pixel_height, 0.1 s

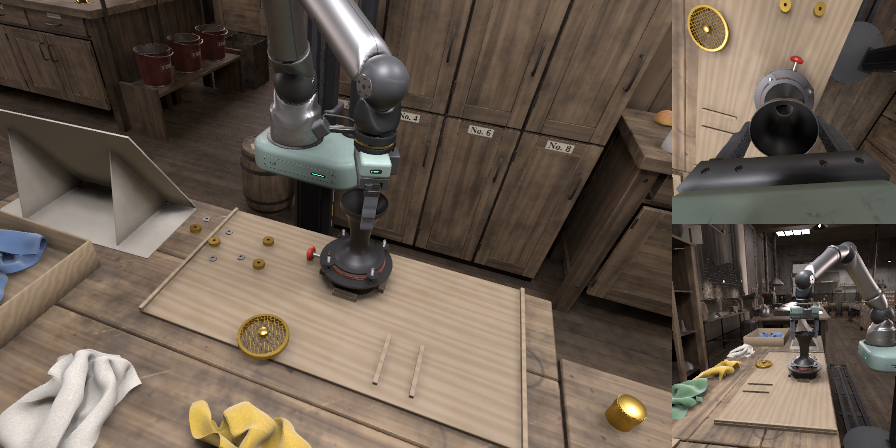R 77 420 583, -2 100 -1, -4 1 100, 88. Camera 610, 4 62 78, 100 -6 0

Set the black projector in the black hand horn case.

R363205191500499499490
